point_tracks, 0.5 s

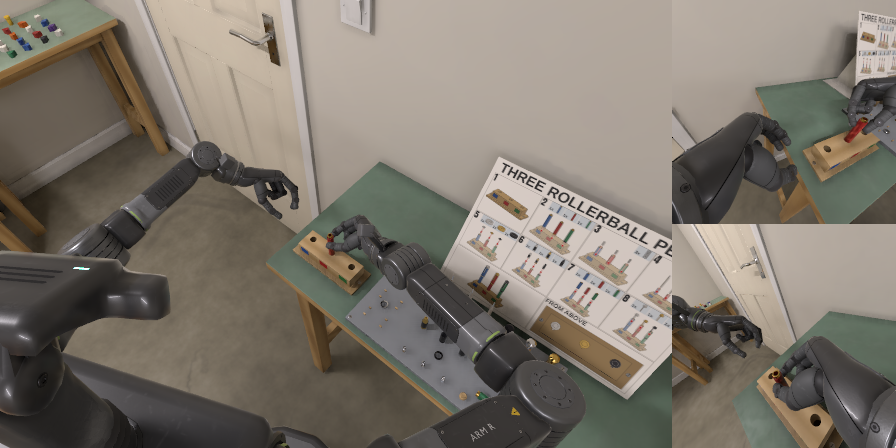R -8 36 968, -77 25 59, 20 -78 59, 3, tips 16 33 124, 16 58 125, 7 44 64, -10 42 56, -22 41 51. L -122 -36 1057, 46 85 26, -76 53 -37, 30, tips 15 -25 124, 23 -69 125, 6 -69 125, -10 -40 66, -21 -39 60. Base. Camera 868, -5 -61 -79
0: (375.9, 225.8, 0.898)
1: (330.5, 243.1, 0.961)
2: (332.6, 234.8, 0.975)
3: (0.016, 0.033, 0.124)
4: (0.016, 0.058, 0.125)
5: (0.007, 0.044, 0.064)
6: (-0.010, 0.042, 0.056)
7: (-0.022, 0.041, 0.051)
10: (259.6, 164.8, 1.026)
11: (276.4, 213.6, 1.048)
12: (292.9, 202.9, 1.066)
13: (0.015, -0.025, 0.124)
14: (0.023, -0.069, 0.125)
15: (0.006, -0.069, 0.125)
16: (-0.010, -0.040, 0.066)
17: (-0.021, -0.039, 0.060)
base: (0.000, 0.000, 0.000)

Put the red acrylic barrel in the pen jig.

0: (376.0, 227.5, 0.903)
1: (330.9, 244.1, 0.968)
2: (332.8, 236.9, 0.979)
3: (0.016, 0.043, 0.120)
4: (0.017, 0.049, 0.122)
5: (0.007, 0.044, 0.063)
7: (-0.021, 0.040, 0.052)
10: (259.6, 164.8, 1.026)
11: (276.3, 213.6, 1.048)
12: (293.0, 202.9, 1.066)
13: (0.015, -0.024, 0.124)
15: (0.006, -0.070, 0.125)
16: (-0.010, -0.040, 0.067)
17: (-0.022, -0.039, 0.060)
